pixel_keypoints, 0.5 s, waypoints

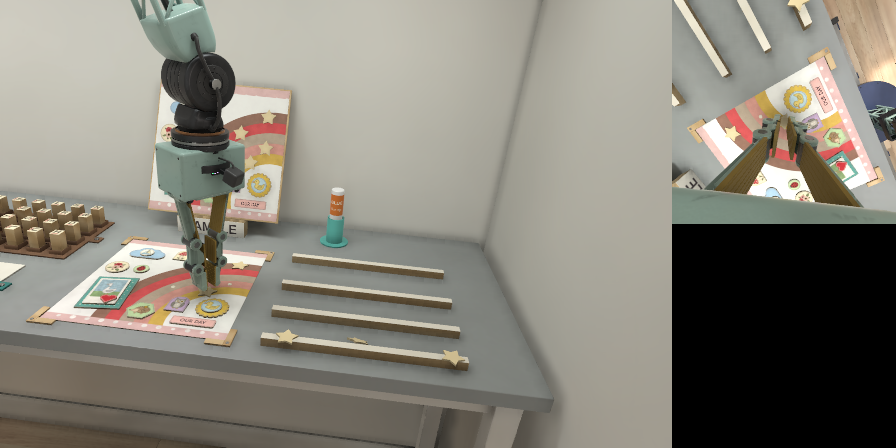R -236 91 818, -8 92 39, -66 25 -71, 13. Camera 464, 8 -92 -39

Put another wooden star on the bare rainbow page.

R409466445429558455390568441
